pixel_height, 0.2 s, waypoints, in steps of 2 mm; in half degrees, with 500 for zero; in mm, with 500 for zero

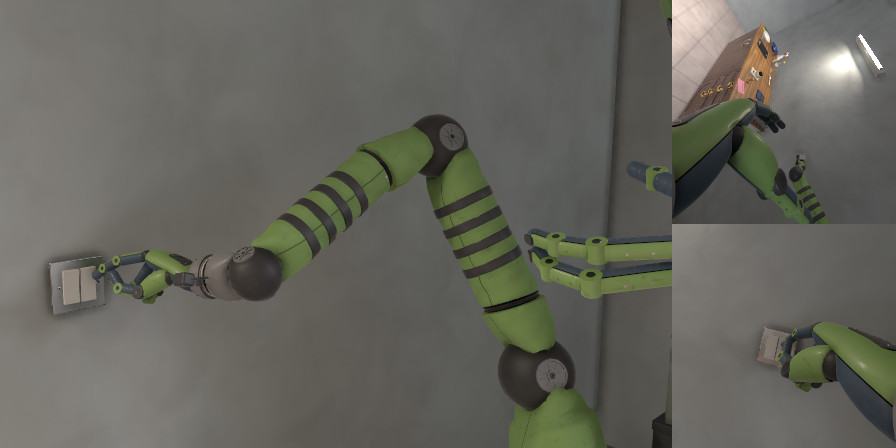R -334 313 1016, -70 70 17, -50 -65 58, 0, tips 35 91 108, 30 119 143, 5 30 67. L 217 85 565, -60 -11 80, 76 -39 52, 118, tips 15 27 141, 23 -110 144, 6 -110 144. Camera 1573, 0 17 99, 100 1 0

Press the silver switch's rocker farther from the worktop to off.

R121311630t500501500i500500500m500500500 L593206744500500500500
